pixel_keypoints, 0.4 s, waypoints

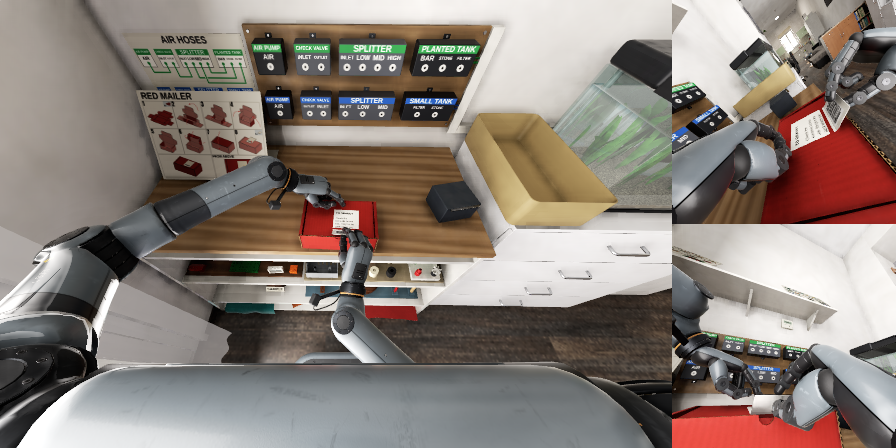R 28 30 623, -20 -59 78, 47 -76 -45, 0, tips 17 35 123, 24 56 125, 6 44 75, -13 41 67. L -35 -55 711, 24 52 82, -95 31 8, 0, tips 35 -78 95, 29 -103 123, 6 -40 65, -13 -38 60. Base. Head 0 55. Camera 1424, 0 -57 -82

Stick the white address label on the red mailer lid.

R521561508507519507511511507t500507501i499494500m500500500r500500500 L477437507485476506491473507t500500500i501495499m500500500r500500500 B500500500
